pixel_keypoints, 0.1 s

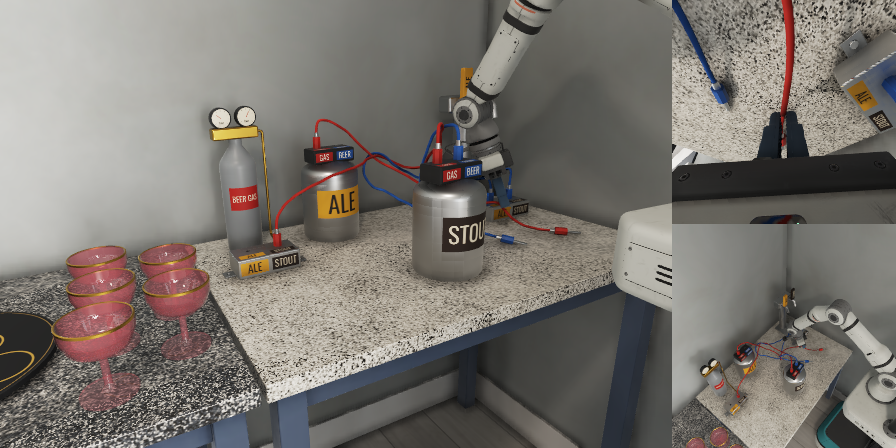R 392 -54 1089, 38 90 21, 21 -30 93, 5. Camera 375, -4 -95 -31

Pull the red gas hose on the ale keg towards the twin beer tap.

R650400501666474500664469506
